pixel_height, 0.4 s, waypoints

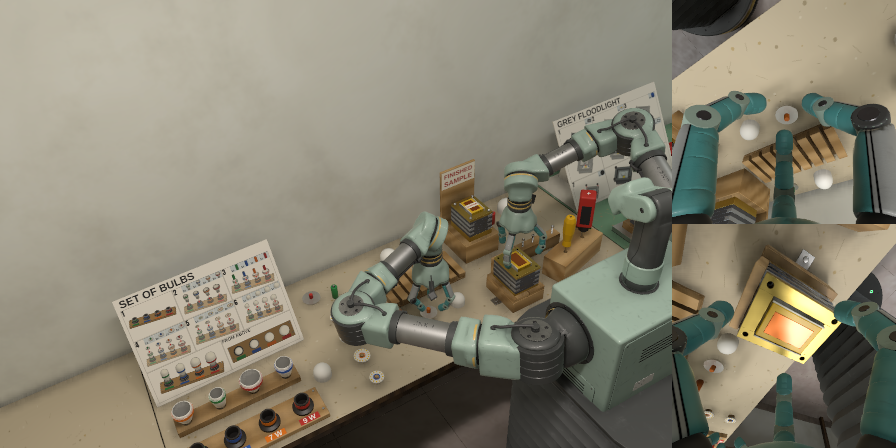R 352 1186 1269, 1 100 -2, 45 -2 -89, 98, tips 0 -57 146, 49 29 147, -49 29 147. L 106 1195 1114, 0 100 0, -90 0 -44, 38, tips 0 27 147, 23 -14 147, -24 -13 147. Base. Camera 1344, -7 63 77, 99 12 0

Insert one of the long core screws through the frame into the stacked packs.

R516247166500500500497t500504500i498499500m502499500 L430301148t500500500i500500500m500500500 B500500500
